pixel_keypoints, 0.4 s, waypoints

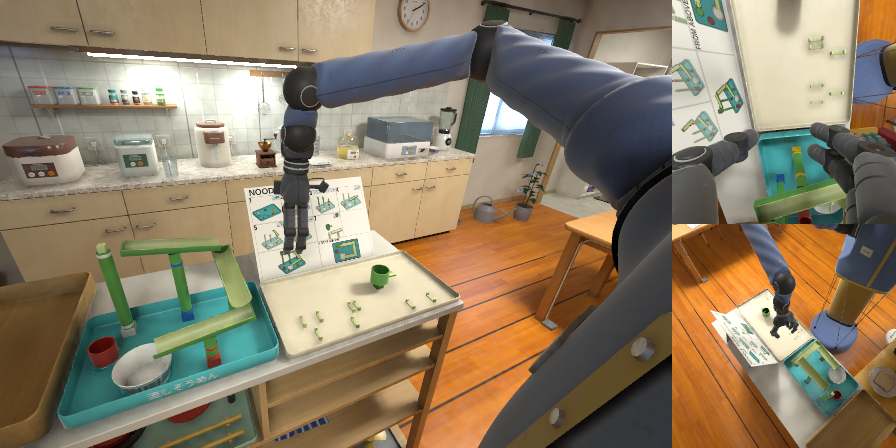R -117 37 790, -13 90 41, 28 43 -86, 65, tips 0 -44 176, 15 43 178, -15 43 178. Base. Camera 595, 5 -90 -44

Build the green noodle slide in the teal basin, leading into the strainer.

R506474568500521570506545565i500500500m500500500
